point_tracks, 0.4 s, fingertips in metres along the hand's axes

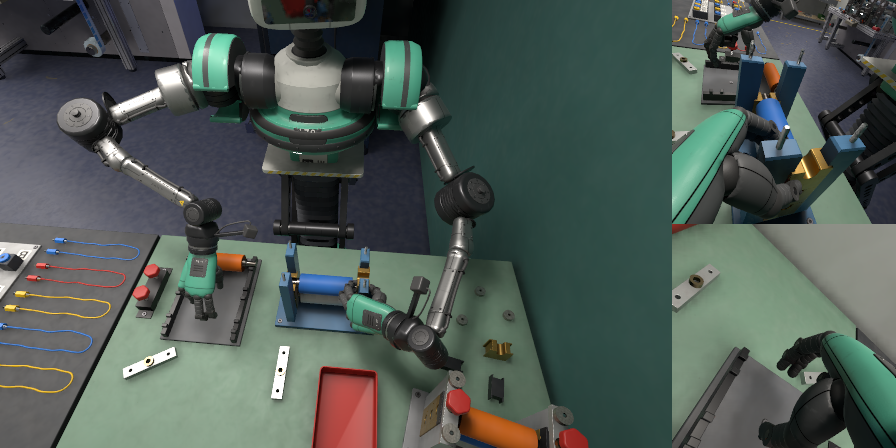R -285 177 812, -6 62 78, -9 78 -62, 59, tips 15 10 124, 24 83 126, 7 84 125, -10 40 66, -21 39 59. L 61 143 773, 5 -23 97, 100 6 -3, 22, tips 15 -29 124, 23 -66 125, 6 -66 125, -10 -43 56, -22 -42 51. Base. Camera 849, 1 -62 -78
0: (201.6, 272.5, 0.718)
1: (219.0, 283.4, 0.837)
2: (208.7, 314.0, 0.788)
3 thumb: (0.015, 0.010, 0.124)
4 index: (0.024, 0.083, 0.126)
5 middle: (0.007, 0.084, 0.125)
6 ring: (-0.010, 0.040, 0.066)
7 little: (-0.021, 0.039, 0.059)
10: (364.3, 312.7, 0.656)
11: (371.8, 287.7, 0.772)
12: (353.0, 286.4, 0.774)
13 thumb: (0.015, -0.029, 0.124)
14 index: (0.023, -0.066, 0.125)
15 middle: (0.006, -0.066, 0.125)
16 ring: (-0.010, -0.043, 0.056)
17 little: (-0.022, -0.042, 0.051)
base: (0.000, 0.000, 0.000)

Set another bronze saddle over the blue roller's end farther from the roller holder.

0: (201.6, 272.4, 0.718)
1: (218.9, 283.3, 0.837)
2: (208.6, 313.9, 0.788)
10: (364.2, 312.6, 0.656)
11: (373.8, 287.7, 0.772)
12: (350.7, 286.2, 0.773)
13 thumb: (0.016, -0.022, 0.124)
14 index: (0.023, -0.072, 0.125)
15 middle: (0.007, -0.072, 0.125)
